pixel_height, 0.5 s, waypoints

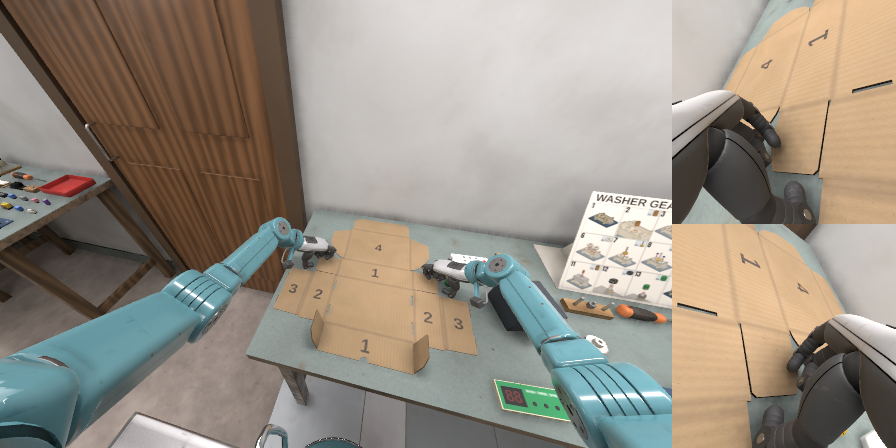R 313 633 407, -5 100 5, -60 -7 80, 26, tips 16 18 106, 16 76 108, 6 44 74. L -55 631 494, 6 100 3, -89 7 -45, 26, tips 16 -18 107, 17 -76 107, 6 -44 74. Base. Head 13 42. Camera 632, 0 67 74, 100 0 0

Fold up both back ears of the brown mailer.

R434285000500500499501t501500501i500500500m500500500 L319263000501500501501t501499500i500500500m500500500
